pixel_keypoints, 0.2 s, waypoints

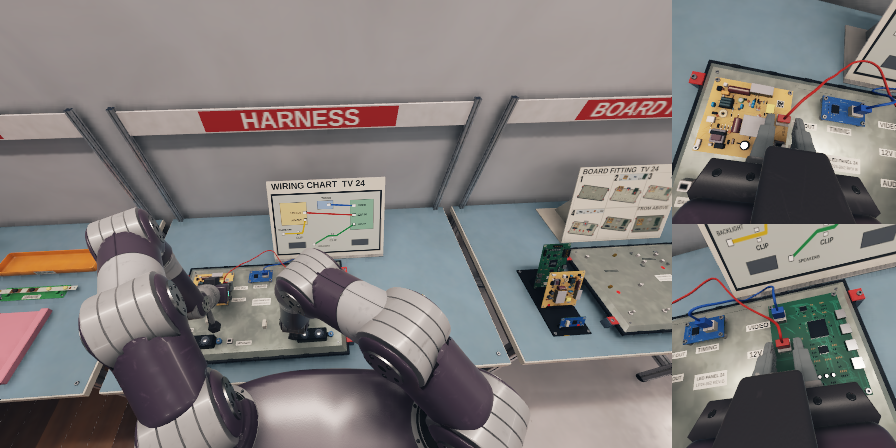R -111 212 895, -5 -8 100, 100 -3 5, 27. L -361 202 893, -5 2 100, 100 -5 5, 27. Base. Camera 899, 0 -65 -76

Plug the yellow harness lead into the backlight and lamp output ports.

R462618485 L371606487
